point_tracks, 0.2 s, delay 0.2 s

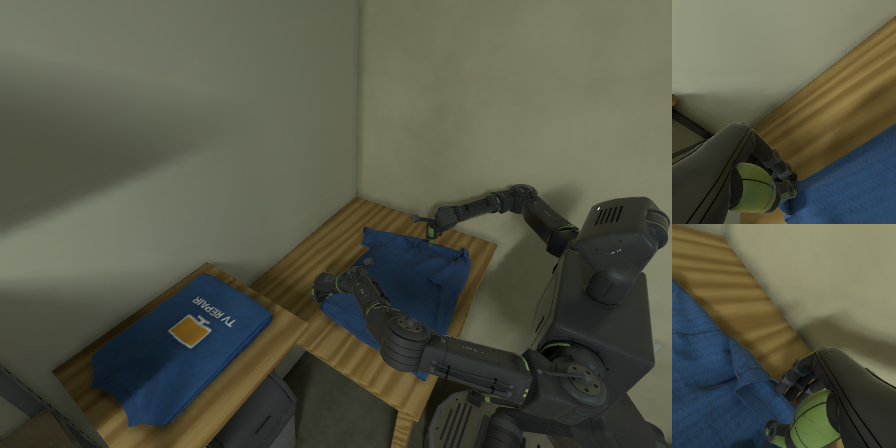R 386 65 1331, 0 78 63, 15 -62 77, 31, tips 15 24 124, 21 70 126, 4 69 125, -12 70 122, -28 72 109. L -38 246 1122, -15 71 68, 82 48 -32, 0, tips 15 -39 125, 21 -52 126, 2 -49 126, -13 -47 121, -28 -49 109. Base. Camera 1745, -2 -80 -60
0: (434.3, 215.8, 1.255)
1: (429.1, 242.9, 1.312)
2: (428.2, 234.8, 1.351)
3: (0.015, 0.024, 0.124)
4: (0.021, 0.070, 0.126)
5: (0.004, 0.069, 0.125)
6: (-0.012, 0.070, 0.122)
7: (-0.028, 0.072, 0.109)
10: (328.6, 272.6, 1.040)
11: (326.4, 295.2, 1.119)
12: (321.8, 292.0, 1.125)
13: (0.015, -0.039, 0.125)
14: (0.021, -0.052, 0.126)
15: (0.002, -0.049, 0.126)
16: (-0.013, -0.047, 0.121)
17: (-0.028, -0.049, 0.109)
base: (0.000, 0.000, 0.000)

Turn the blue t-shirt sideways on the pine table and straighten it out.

0: (438.8, 217.5, 1.252)
1: (433.7, 244.9, 1.306)
2: (433.7, 237.0, 1.344)
4: (0.021, 0.070, 0.125)
13: (0.019, -0.073, 0.109)
14: (0.019, -0.032, 0.117)
15: (0.004, -0.040, 0.121)
